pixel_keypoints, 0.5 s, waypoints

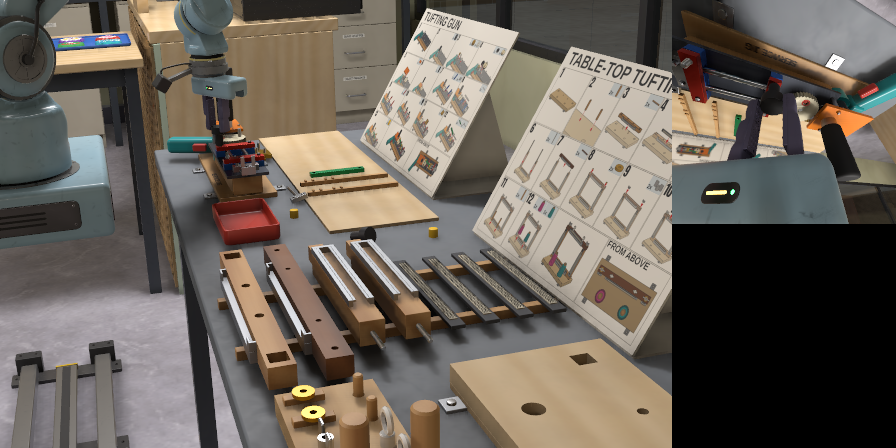R -221 -181 1619, 4 94 34, -75 -20 64, 25. Base. Camera 1218, -4 -94 -33

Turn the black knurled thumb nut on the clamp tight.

R379248502381351502390344504 B500500500
